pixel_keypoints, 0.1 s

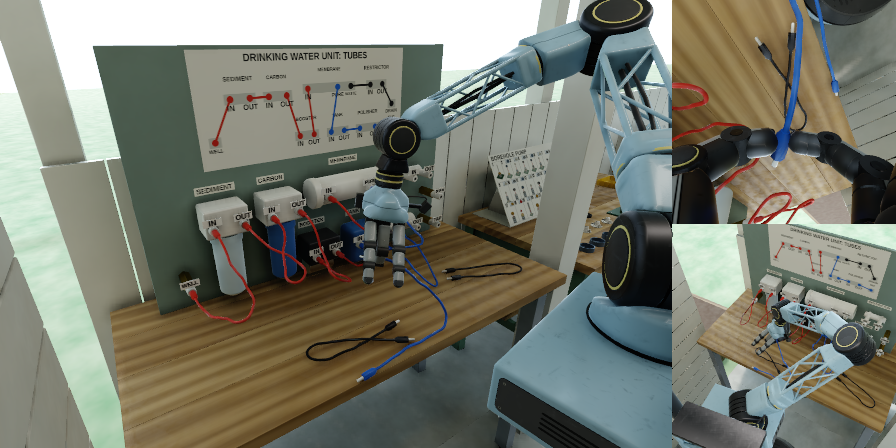R 91 83 870, -12 94 31, 1 31 -95, 9, tips 0 -18 157, 30 125 156, 0 14 159, -30 126 156. Base. Camera 636, -3 -92 -39

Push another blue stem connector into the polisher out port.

R566470543557541531558544541t500515492i500500500m500477486r500500500 B500500500
